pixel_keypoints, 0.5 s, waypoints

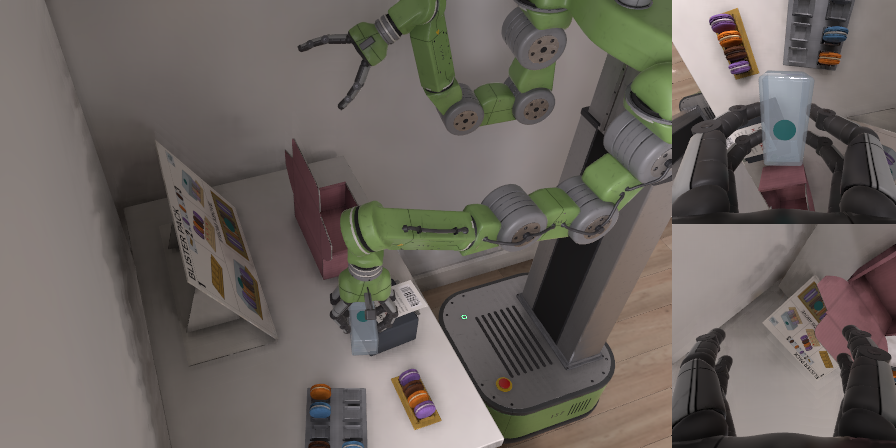R -23 -324 1436, -80 51 31, 57 81 15, 126, tips 18 -74 147, 18 74 147, -18 74 147, -18 -74 147. L 51 180 1254, 0 69 73, -100 5 -4, 44, tips 18 31 146, 18 -29 146, -18 -30 146, -18 30 146. Base. Camera 1192, 0 -69 -72

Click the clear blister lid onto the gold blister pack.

R533228500469235500508319500t500500500i500500500m500500500r500500500 L572621483555683481580675486t500491498i500512497m500513496r500487497 B500500500
